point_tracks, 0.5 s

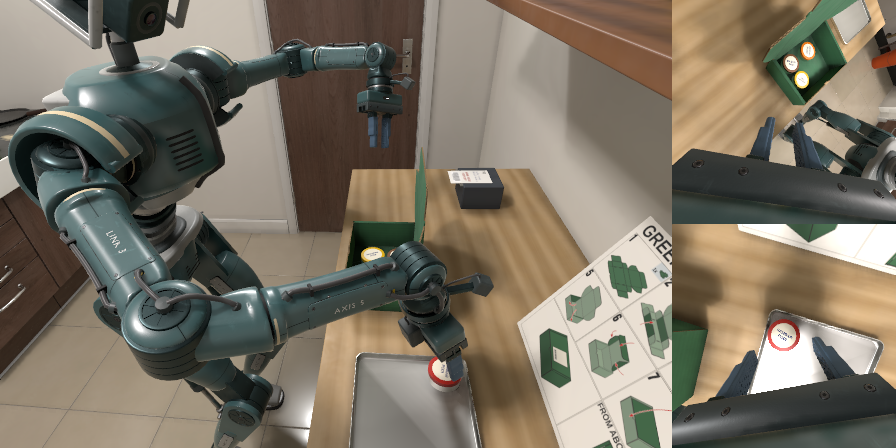R 170 211 643, 31 72 62, 39 50 -77, 76. L 110 -205 991, 0 99 11, -85 5 -53, 26. Base. Camera 1417, -6 -82 -57
0: (426.4, 308.5, 0.569)
1: (422.1, 330.1, 0.681)
2: (456.9, 374.3, 0.606)
10: (379.1, 93.3, 0.978)
11: (371.1, 141.5, 0.979)
12: (385.5, 142.5, 1.003)
base: (0.000, 0.000, 0.000)

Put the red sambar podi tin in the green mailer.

0: (432.2, 324.5, 0.598)
1: (427.2, 342.7, 0.710)
2: (461.0, 386.4, 0.635)
10: (379.1, 93.4, 0.978)
11: (371.1, 141.6, 0.979)
12: (385.5, 142.6, 1.003)
